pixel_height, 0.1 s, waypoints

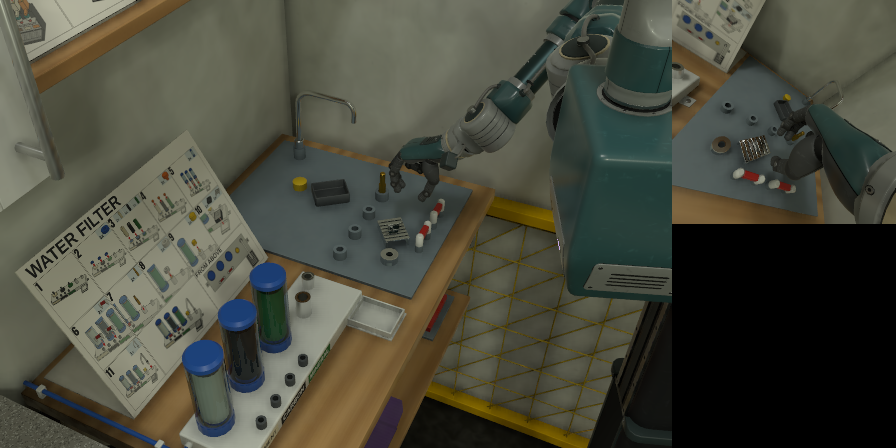R 132 832 1105, -12 99 7, -83 -14 54, 34, tips 15 22 124, 24 71 125, 6 71 125, -10 40 66, -21 39 59. Base. Camera 962, -1 64 77, 100 2 0

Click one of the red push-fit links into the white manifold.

R436185110501492503501t500500500i500500500m500500500r501500500l499500499 B500500500
